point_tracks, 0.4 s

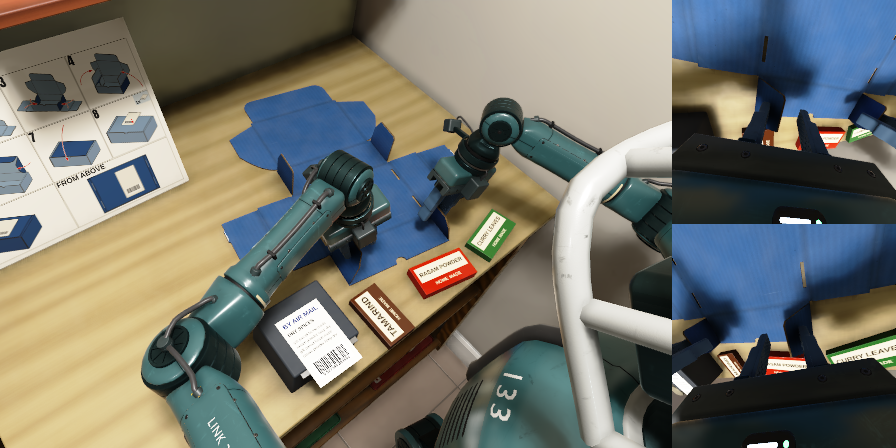R 181 -24 911, -37 65 66, 78 -16 60, 41. L 38 34 846, 12 46 88, 86 -49 13, 39. Base. Camera 758, 13 -58 -80
0: (469.2, 162.4, 0.832)
1: (422.2, 212.5, 0.893)
2: (444.1, 207.6, 0.929)
10: (350.4, 209.1, 0.741)
11: (371.7, 234.6, 0.850)
12: (342.2, 251.5, 0.843)
base: (0.000, 0.000, 0.000)

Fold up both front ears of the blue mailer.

0: (454.4, 177.9, 0.848)
1: (406.7, 225.8, 0.903)
2: (427.8, 221.8, 0.942)
10: (358.5, 215.8, 0.772)
11: (381.5, 237.1, 0.881)
12: (353.3, 254.3, 0.876)
